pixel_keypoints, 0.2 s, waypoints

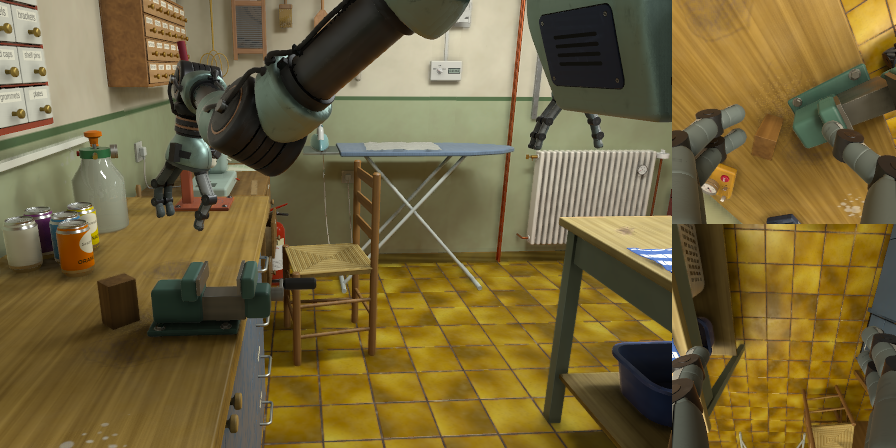R 505 -179 1161, -1 96 28, -99 4 -14, 126, tips 0 -75 146, 12 74 147, -12 74 147. L -279 -16 965, -19 94 27, 85 30 -44, 66, tips 0 42 145, 12 -41 147, -12 -41 147. Camera 1315, 1 -96 -28

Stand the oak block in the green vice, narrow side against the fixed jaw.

R735292500759376500697377500 L329404468336515465305489476t500501500i500499500m500499500
